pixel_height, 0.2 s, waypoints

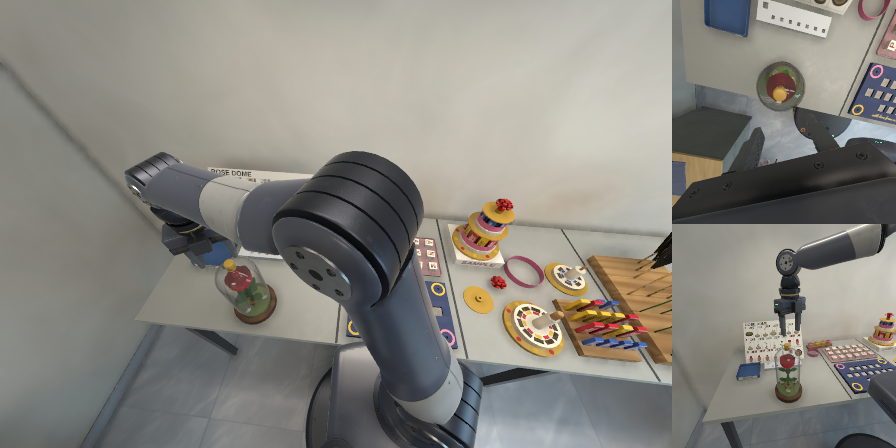R -271 460 283, 0 100 0, 92 0 40, 60. Base. Head 6 50. Camera 824, 0 77 64, 100 0 0

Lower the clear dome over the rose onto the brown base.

R213257389500500500500 B500500500
